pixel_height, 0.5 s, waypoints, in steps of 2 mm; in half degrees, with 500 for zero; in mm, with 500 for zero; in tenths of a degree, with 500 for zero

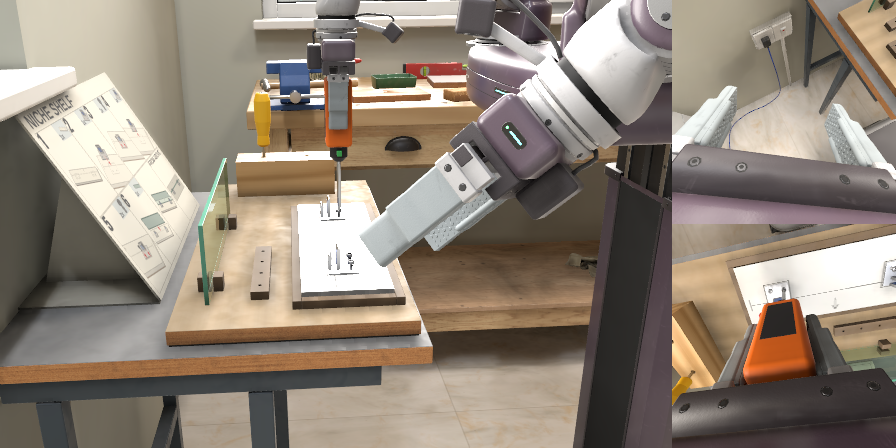R -1 200 1046, -1 100 0, 7 0 -100, 46. L 55 174 455, -69 69 19, 47 24 85, 94. Base. Camera 1190, 0 34 94, 100 1 0

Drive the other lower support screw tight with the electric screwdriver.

R337121492500500500490 L412233508500500500500
